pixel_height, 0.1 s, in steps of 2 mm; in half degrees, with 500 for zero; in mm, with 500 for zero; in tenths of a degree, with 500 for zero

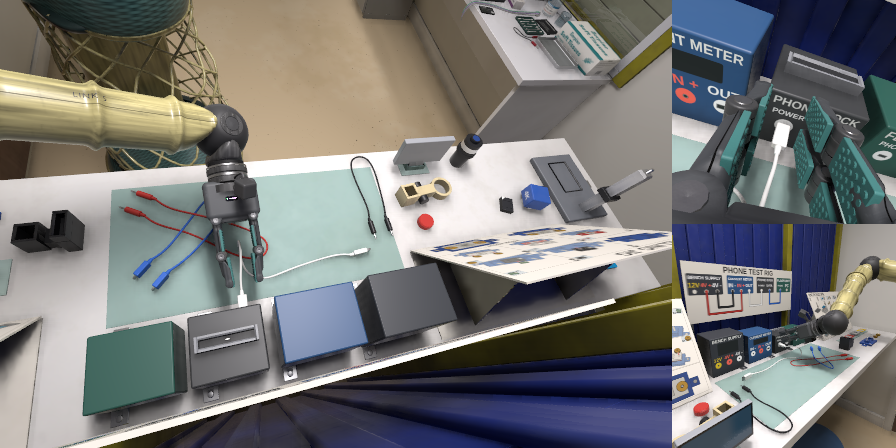R -48 525 166, 24 40 -89, -96 -2 -27, 31. Base. Camera 1426, 18 88 45, 98 -20 0

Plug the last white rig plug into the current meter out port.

R252263456503483501500 B500500500
